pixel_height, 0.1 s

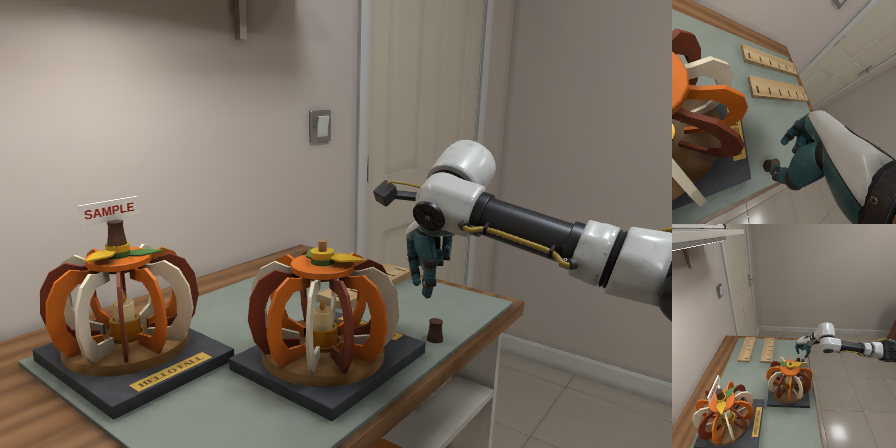R 141 308 805, 2 100 0, -16 0 99, 21, tips 15 22 124, 15 72 125, 6 44 74, -10 40 66, -21 39 60. Base. Camera 422, 0 25 97, 100 -1 0

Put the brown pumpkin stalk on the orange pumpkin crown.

R432297085501496501501t500499500i500500500m500500500r500500500l500500500 B500500500
